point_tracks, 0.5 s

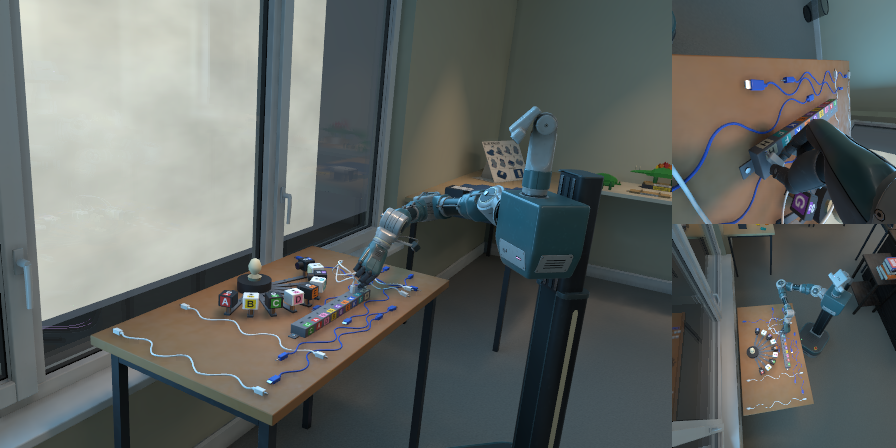R 80 188 1857, -50 68 54, -18 52 -83, 0, tips 21 35 124, 16 56 125, 7 45 63, -10 43 56, -22 42 51. Base. Camera 714, 7 -96 -26
0: (380.4, 257.6, 1.792)
1: (360.6, 280.2, 1.865)
2: (359.6, 284.1, 1.848)
3: (0.021, 0.035, 0.124)
4: (0.016, 0.056, 0.125)
5: (0.007, 0.045, 0.063)
6: (-0.010, 0.043, 0.056)
7: (-0.022, 0.042, 0.051)
base: (0.000, 0.000, 0.000)

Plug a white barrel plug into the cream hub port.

0: (377.9, 258.4, 1.798)
1: (360.0, 282.5, 1.870)
2: (359.2, 286.3, 1.853)
3: (0.019, 0.055, 0.117)
4: (0.020, 0.035, 0.116)
5: (0.007, 0.046, 0.062)
6: (-0.010, 0.043, 0.055)
7: (-0.021, 0.041, 0.051)
